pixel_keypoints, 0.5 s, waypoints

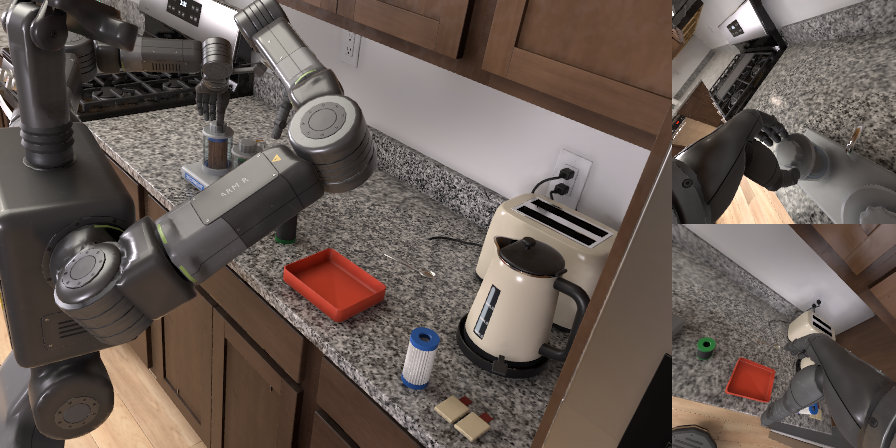R -55 -172 1125, -11 86 50, 85 -18 50, 96, tips 15 -12 123, 21 106 124, 4 106 125, -13 107 122, -28 104 102. L -298 -258 1573, -11 86 50, 24 52 -82, 51, tips 15 -13 124, 21 -80 126, 4 -80 126, -12 -80 122, -28 -82 109. Base. Camera 1702, 11 -85 -51

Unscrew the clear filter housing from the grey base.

R475261500 L383279499372350505393344493t500500500i500500500m500500500r500500500l500500500 B500500500
